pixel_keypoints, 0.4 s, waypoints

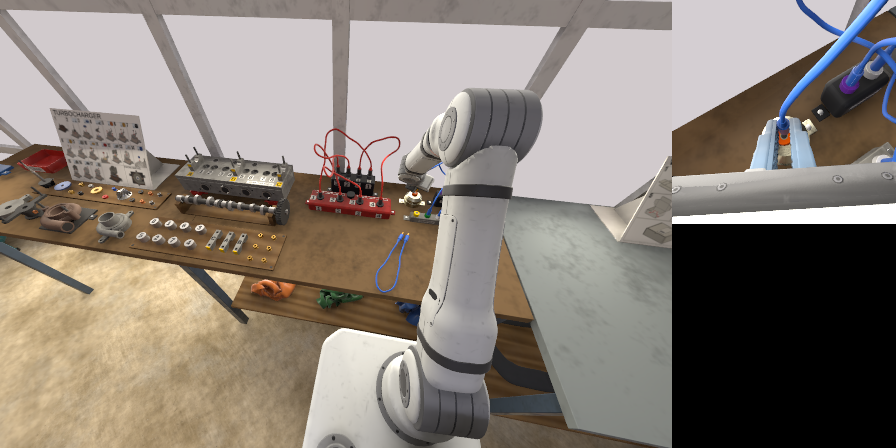R 320 -151 874, 41 8 91, 79 47 -40, 11. Base. Head 10 50. Camera 672, 0 -64 -77

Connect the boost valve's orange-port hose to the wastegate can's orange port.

R576432506577441502581444507 E500500
